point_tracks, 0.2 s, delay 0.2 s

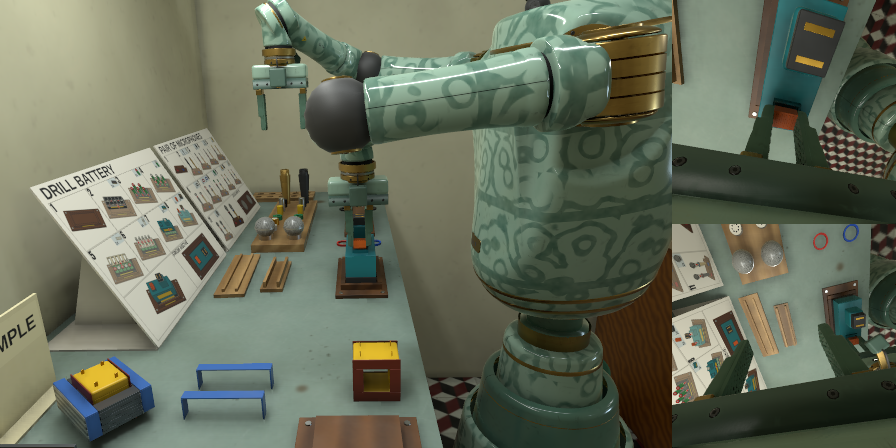R -113 -216 1038, 4 96 29, 100 -2 -5, 73. L 46 29 939, 4 96 29, 100 -3 -5, 23. Base. Camera 1198, -3 -96 -29
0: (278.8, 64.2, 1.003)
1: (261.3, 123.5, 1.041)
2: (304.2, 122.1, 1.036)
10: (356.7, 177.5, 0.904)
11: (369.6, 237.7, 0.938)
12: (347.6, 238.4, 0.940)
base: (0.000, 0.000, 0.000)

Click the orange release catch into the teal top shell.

0: (278.8, 64.3, 1.003)
1: (261.2, 123.6, 1.041)
2: (304.1, 122.2, 1.036)
10: (356.8, 181.3, 0.907)
11: (363.8, 241.5, 0.941)
12: (353.6, 241.8, 0.942)
